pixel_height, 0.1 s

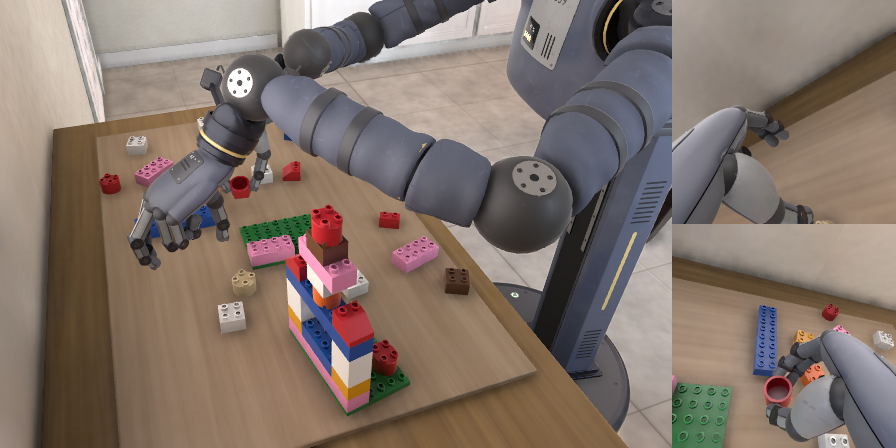R -143 513 759, 0 95 -30, -100 0 1, 24, tips 15 29 124, 24 68 125, 6 68 125, -11 43 56, -22 42 51. L -183 474 563, 1 100 0, 87 -1 49, 76, tips 15 -1 124, 24 -92 126, 6 -92 125, -10 -40 66, -21 -39 60. Base. Camera 576, 1 62 79, 100 -1 0

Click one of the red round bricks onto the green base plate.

R236173067518492500485t503525491i498485496m500488496r500500500l500500500 L186243102500500500499t500500500m500500500r500500500l500500500 B500500500
